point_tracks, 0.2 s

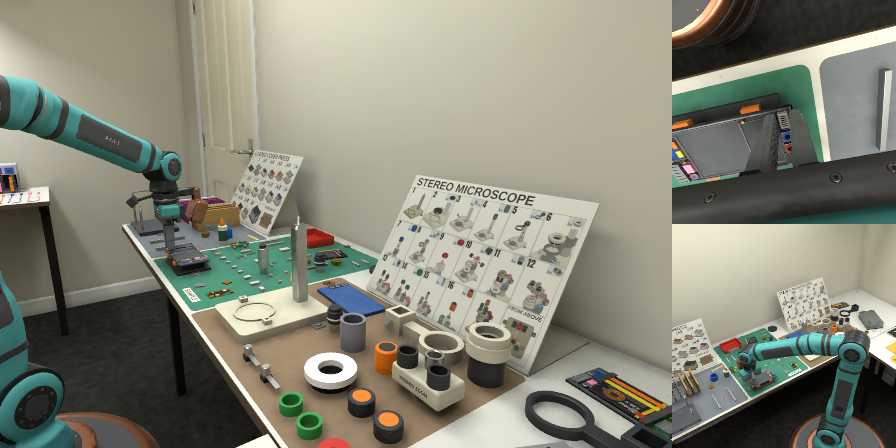R -474 59 1217, 0 97 24, -55 -20 81, 13. Base. Camera 1182, 0 -97 -24
0: (164.8, 202.6, 1.188)
1: (170.5, 245.2, 1.204)
2: (167.8, 242.4, 1.231)
base: (0.000, 0.000, 0.000)

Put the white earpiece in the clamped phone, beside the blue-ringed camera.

0: (165.0, 202.9, 1.188)
1: (171.1, 246.0, 1.200)
2: (167.4, 242.2, 1.235)
